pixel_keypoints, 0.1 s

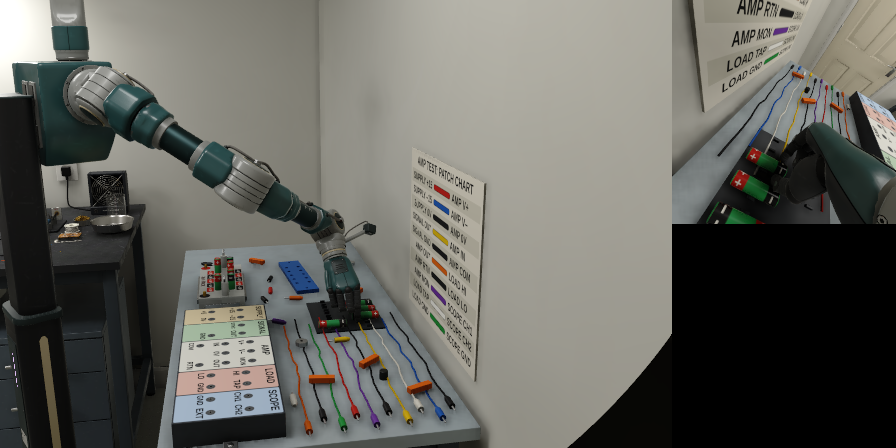R 46 212 1570, 19 94 29, 18 25 -95, 11, tips 15 29 124, 15 65 125, 6 43 74, -10 40 66, -22 39 60. Base. Camera 627, -1 -97 -26

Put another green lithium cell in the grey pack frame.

R509563500517630498520635502t500505500i500496500m500500500l500500499
